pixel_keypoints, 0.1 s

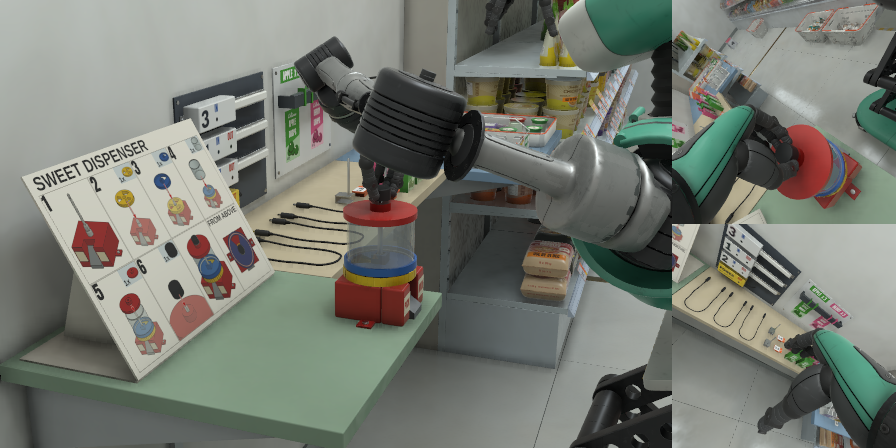R 343 -360 1597, 1 95 30, -89 -13 43, 96, tips 15 -12 123, 21 106 124, 4 106 125, -13 107 122, -28 104 102. L 68 -51 1291, 1 95 31, -69 23 -68, 21, tips 17 -29 124, 22 -64 125, 4 -66 125, -12 -59 122, -28 -61 109. Base. Camera 539, -1 -95 -30

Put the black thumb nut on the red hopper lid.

R687123500 L543331500534451508551447492t501481494i499513496m500507498r500500500l500500500 B500500500
